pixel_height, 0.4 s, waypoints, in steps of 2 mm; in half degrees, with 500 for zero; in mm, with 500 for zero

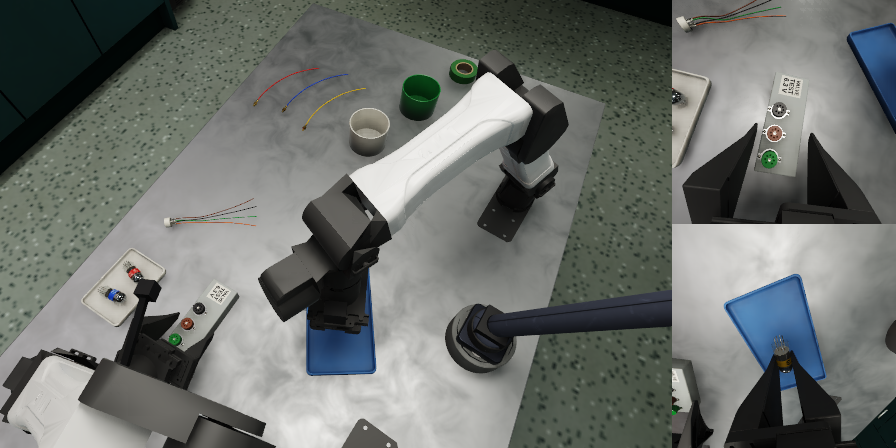R 19 628 233, 2 100 -8, 99 -3 -12, 18. L -217 661 175, 30 81 51, 87 -1 -49, 66. Camera 1546, 1 88 48, 100 -2 0

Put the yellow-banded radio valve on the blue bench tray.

R343292436502500500496 L175315473501500504500
